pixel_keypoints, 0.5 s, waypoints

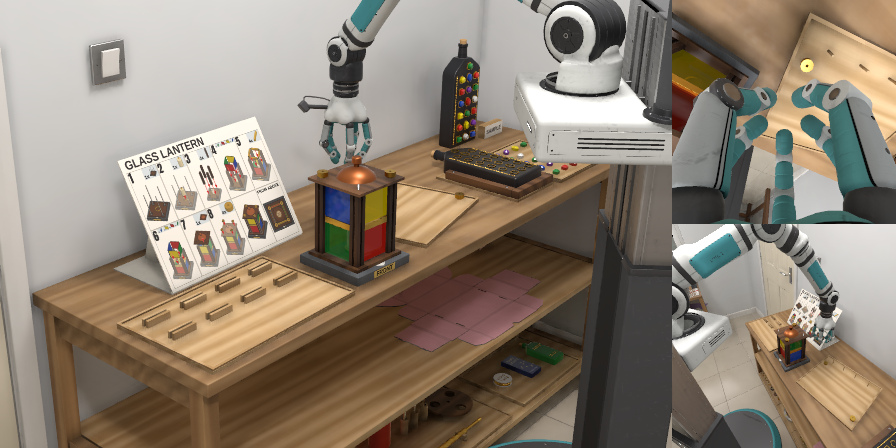R 21 -159 2401, -1 92 39, 87 -18 46, 34, tips 0 -25 147, 24 -7 147, 15 20 147, -15 21 147, -24 -7 147. Base. Camera 988, 1 -92 -39

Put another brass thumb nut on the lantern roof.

R513398538503470539520466537t500500500i499500500m500500500r501499500l501500500 B500500500
